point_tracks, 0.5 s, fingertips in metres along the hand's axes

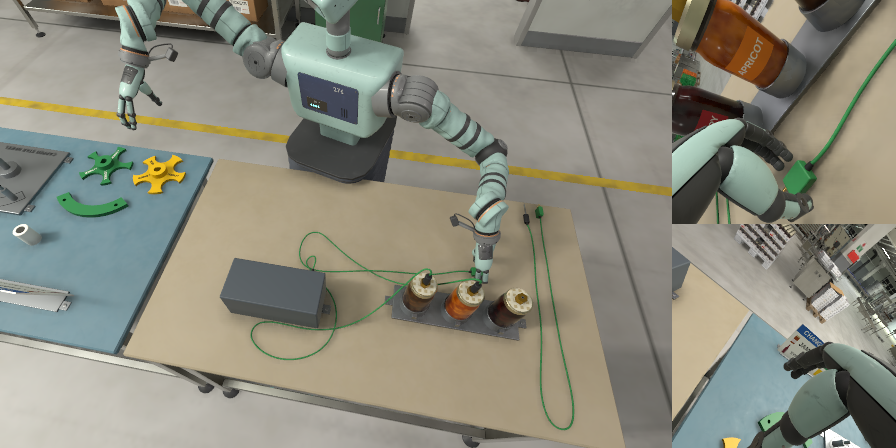R -485 -280 888, -1 55 84, -43 75 -50, 81, tips 13 -10 103, 18 89 104, 3 90 105. L 398 126 985, 20 41 89, 2 -91 42, 37, tips 13 -14 104, 18 -64 106, 3 -64 105. Base. Camera 916, 1 -54 -84
0: (120.9, 69.9, 0.788)
1: (158.0, 101.4, 0.913)
2: (130.3, 125.1, 0.863)
3 thumb: (0.013, -0.010, 0.103)
4 index: (0.018, 0.089, 0.104)
5 middle: (0.003, 0.090, 0.105)
10: (483.9, 253.4, 0.878)
11: (474.6, 258.0, 0.997)
12: (477.6, 277.6, 0.973)
13 thumb: (0.013, -0.014, 0.104)
14 index: (0.018, -0.064, 0.106)
15 middle: (0.003, -0.064, 0.105)
base: (0.000, 0.000, 0.000)

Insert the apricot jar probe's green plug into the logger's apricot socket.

0: (120.8, 69.9, 0.788)
1: (157.9, 101.4, 0.913)
2: (130.2, 125.1, 0.863)
10: (481.3, 256.5, 0.886)
11: (472.5, 260.7, 1.004)
12: (475.3, 280.3, 0.980)
13 thumb: (0.013, -0.015, 0.104)
